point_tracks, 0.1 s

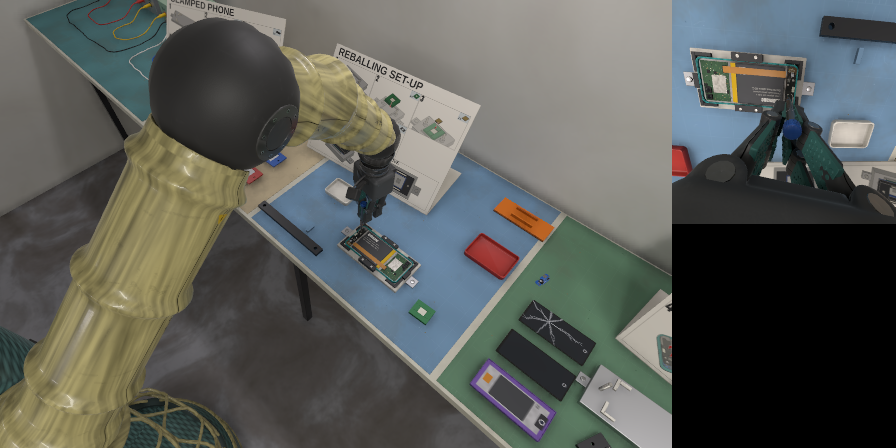R 81 -31 957, 0 59 81, -56 -67 49, 8. Base. Camera 856, -1 -58 -81
0: (372.5, 175.2, 0.860)
1: (372.5, 213.7, 0.950)
2: (365.4, 206.0, 0.964)
base: (0.000, 0.000, 0.000)

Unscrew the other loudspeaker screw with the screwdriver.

0: (371.6, 174.8, 0.862)
1: (371.7, 212.3, 0.954)
2: (364.0, 206.1, 0.965)
